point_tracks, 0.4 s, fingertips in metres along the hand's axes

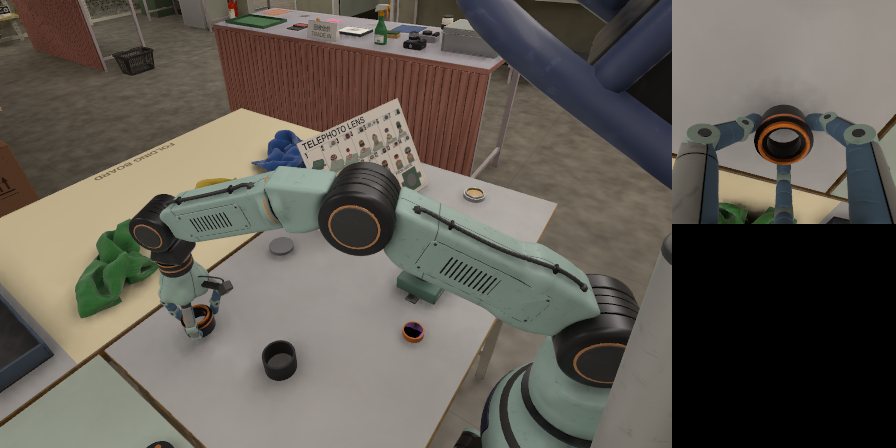R -284 195 832, 3 78 62, -71 46 -54, 55, tips 0 -36 146, 30 17 146, -30 17 146. Base. Camera 701, -4 -79 -62
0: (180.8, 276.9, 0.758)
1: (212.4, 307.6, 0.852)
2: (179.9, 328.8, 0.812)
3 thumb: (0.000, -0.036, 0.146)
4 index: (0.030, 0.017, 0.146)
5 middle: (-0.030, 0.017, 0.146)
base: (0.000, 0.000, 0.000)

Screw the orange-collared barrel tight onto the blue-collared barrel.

0: (228.1, 251.0, 0.748)
1: (250.2, 285.9, 0.842)
2: (229.1, 304.7, 0.803)
3 thumb: (0.000, -0.018, 0.140)
4 index: (0.007, 0.004, 0.136)
5 middle: (-0.007, 0.005, 0.137)
